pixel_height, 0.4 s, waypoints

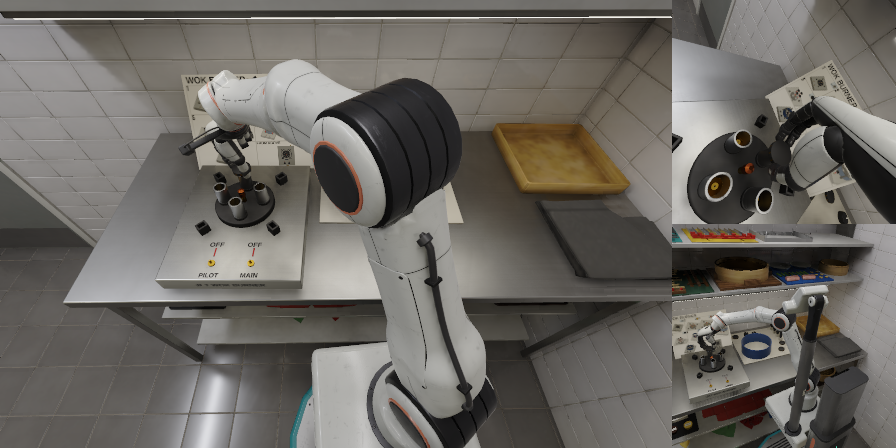R -267 550 621, 11 99 8, -61 0 79, 44, tips 22 32 176, 34 96 178, 9 97 178, -14 60 80, -31 59 72. Base. Camera 711, 0 80 61, 100 0 0

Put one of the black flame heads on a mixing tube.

R240168150500500500486t501516497i499491498m500493498r500500500l501500500 B500500500
